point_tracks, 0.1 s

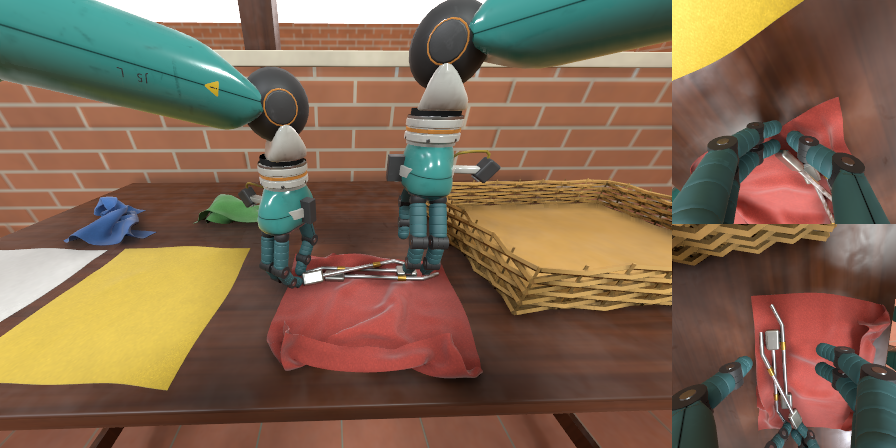R 111 33 334, 0 87 49, -4 49 -87, 69, tips 0 -44 145, 12 43 147, -12 42 146. L -65 77 359, 0 87 49, 49 -43 76, 5, tips 0 12 145, 12 -11 147, -12 -11 146. Base. Head 0 29. Camera 259, 0 -88 -48
0: (424.5, 164.5, 0.276)
1: (402.7, 229.7, 0.373)
2: (417.4, 264.3, 0.295)
3: (0.000, -0.044, 0.145)
4: (0.012, 0.043, 0.147)
5: (-0.012, 0.042, 0.146)
10: (286.4, 202.0, 0.300)
11: (299.6, 266.3, 0.369)
12: (289.6, 275.6, 0.349)
13: (0.000, 0.012, 0.145)
14: (0.012, -0.011, 0.147)
15: (-0.012, -0.011, 0.146)
base: (0.000, 0.000, 0.000)
head: (0.001, 0.500)

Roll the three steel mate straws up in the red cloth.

0: (424.5, 164.5, 0.276)
1: (402.6, 229.6, 0.373)
2: (417.5, 264.4, 0.295)
5: (-0.012, 0.043, 0.146)
10: (289.6, 202.1, 0.300)
11: (302.2, 266.2, 0.369)
12: (292.3, 275.8, 0.349)
13: (0.000, 0.013, 0.145)
